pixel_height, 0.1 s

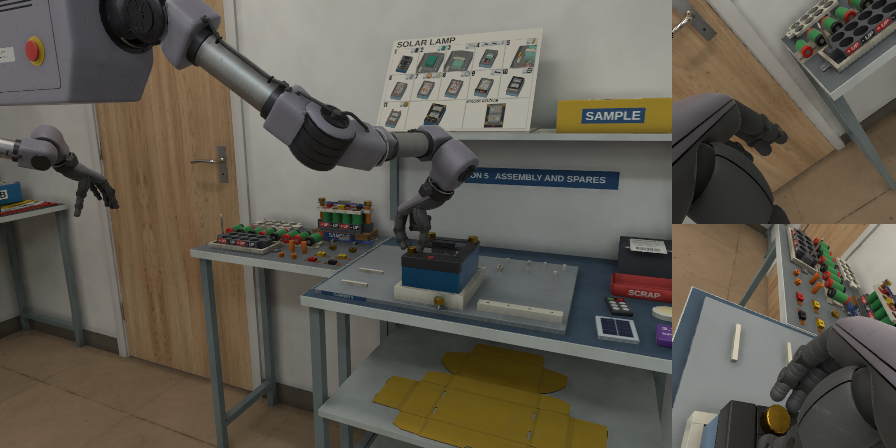R 165 323 1111, 0 100 0, -62 0 79, 27, tips 15 26 124, 22 68 125, 5 68 125, -11 40 66, -27 38 59. L -690 273 1409, 0 100 0, -48 0 -88, 96, tips 15 12 123, 26 -105 124, 5 -106 125, -16 -106 122, -40 -102 103. Base. Camera 451, -1 23 97, 100 3 0

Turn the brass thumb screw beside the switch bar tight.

R412244128500500500492t500504500i500496500m500496500r500500500l500500499 L095208178t500500500 B500500500
